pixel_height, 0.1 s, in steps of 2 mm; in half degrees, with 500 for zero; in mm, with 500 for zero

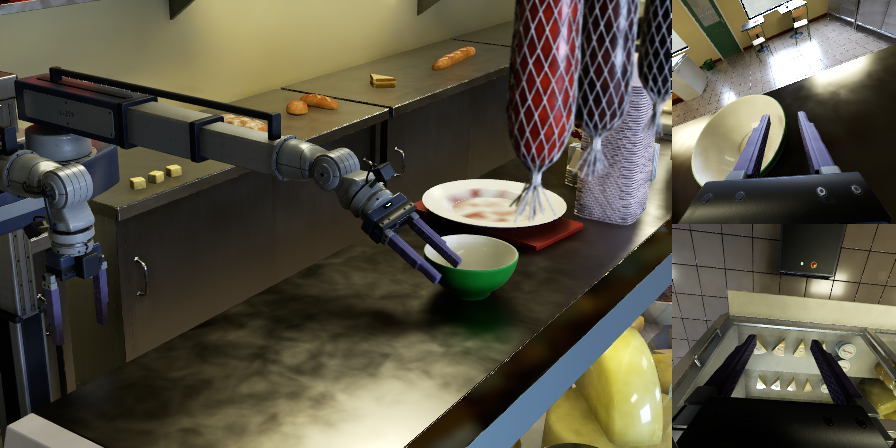R -407 725 1435, 0 100 0, 58 0 81, 80. L 167 601 1398, 69 48 -54, -69 21 -70, 40. Camera 1916, 0 36 93, 100 -1 0

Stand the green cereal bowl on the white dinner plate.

R079326595 L445272652504500504500
